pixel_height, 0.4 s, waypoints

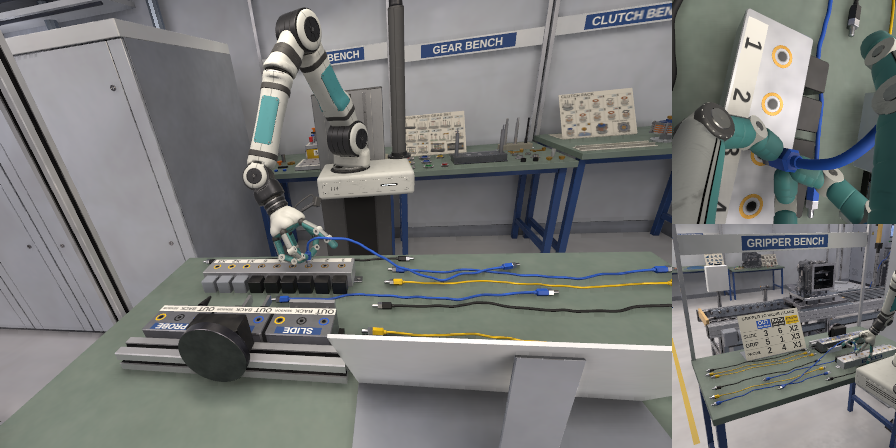R -116 401 693, 44 82 -37, -69 4 -72, 11, tips 0 -15 133, 89 -29 145, 6 10 131, -7 11 132, -89 -29 145. Base. Camera 473, -4 41 91, 99 11 0

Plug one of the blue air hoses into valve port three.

R307258070500500500489t500512491i500500500m495492494r505491492l500500500 B500500500
